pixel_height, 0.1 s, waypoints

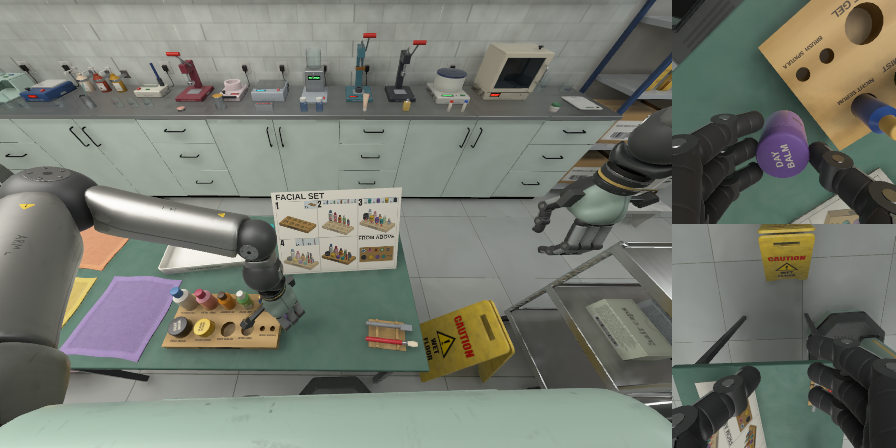R 458 389 290, 0 100 1, 3 1 -100, 36, tips 0 -28 145, 23 26 146, 0 26 146, -23 26 146. L -144 636 215, 1 100 0, -73 0 69, 36, tips 0 27 145, 23 -24 147, 0 -27 147, -23 -23 146. Base. Camera 745, 0 77 64, 100 0 0

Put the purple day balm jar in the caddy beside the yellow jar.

R547236356500500500499t500500500i500500500m500499500r500499500 L272318108500500500484t500493498i500503499m500507498r500502500 B501500500
